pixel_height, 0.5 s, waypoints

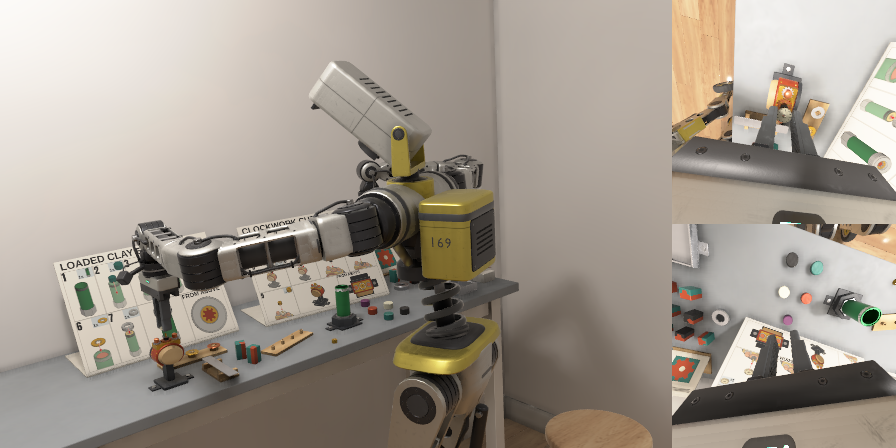R 73 450 1904, -1 100 -1, -42 -1 -91, 19. L -433 499 1463, 0 100 0, -60 0 80, 20. Base. Camera 645, -2 20 98, 100 8 0

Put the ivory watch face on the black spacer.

R372241195 L164329130500500500480
